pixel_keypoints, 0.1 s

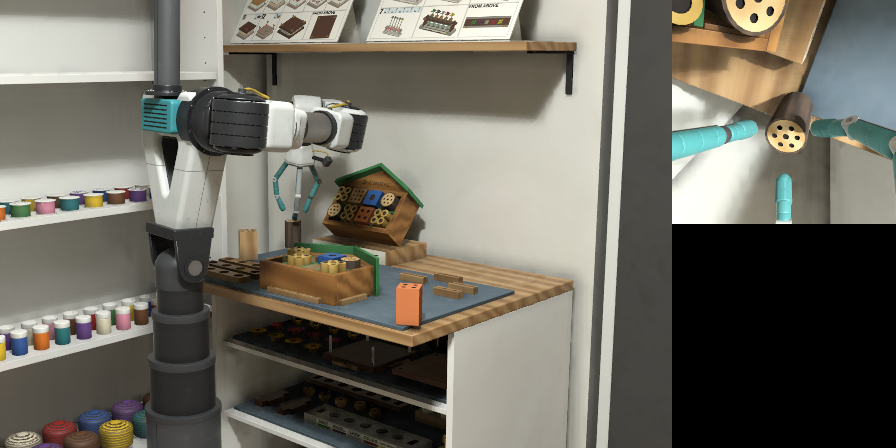R -113 -36 2582, -11 89 45, -82 17 -54, 55, tips 0 -34 199, 29 17 200, -30 17 199. Base. Camera 1370, 0 -98 -18

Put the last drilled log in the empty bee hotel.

R461421501t500500500i500500500m500500500 B500500500
